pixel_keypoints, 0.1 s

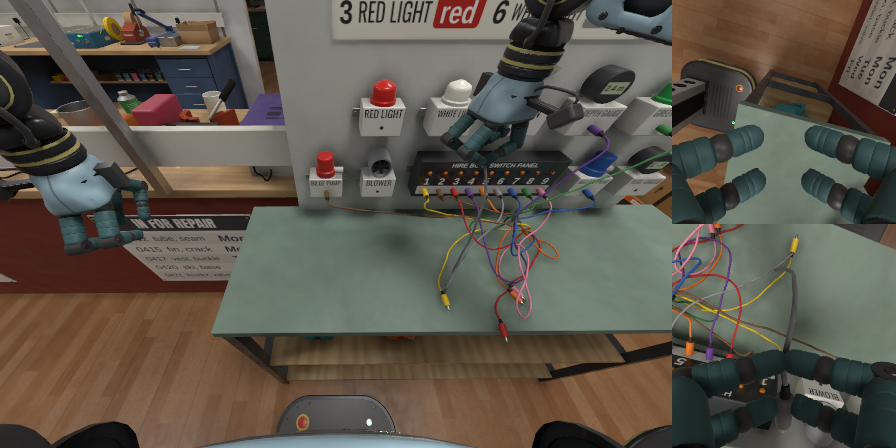R 235 -105 389, -2 66 75, -95 23 -23, 0, tips 19 -6 109, 19 7 108, -19 11 108, -19 -11 108. L -327 16 363, 0 67 74, -27 -72 64, 25, tips 19 21 109, 19 -21 109, -19 -21 109, -19 21 109. Base. Head 0 48. Camera 502, 0 -67 -74

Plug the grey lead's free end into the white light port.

R664287592633395569623395578t500507495i500489491m500489492r500511492 L234421502304496505295531497t500501500i500500500m500500500r500501500 B500500500 E500500
